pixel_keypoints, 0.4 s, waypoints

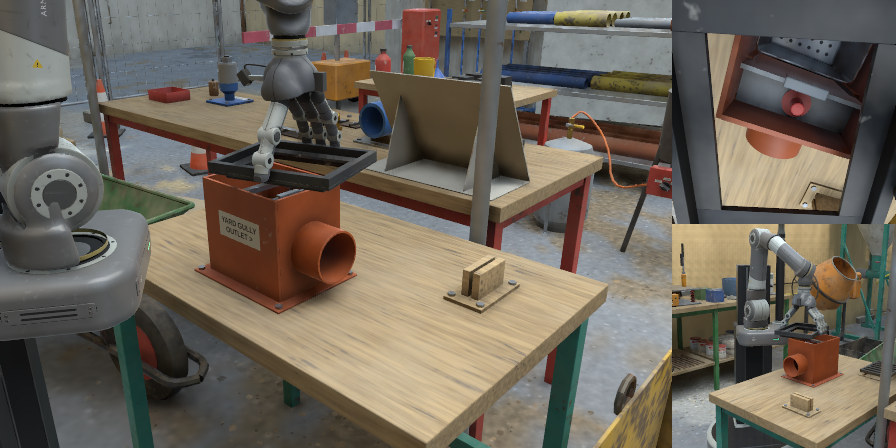R -74 -116 1070, 1 93 36, 45 -33 83, 152, tips 0 -103 169, 30 103 169, 0 103 169, -30 103 170. Base. Camera 545, -1 -93 -37

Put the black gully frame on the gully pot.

R432300558399412571468384542t500536513i500481508m500479509r500479509 B500500500
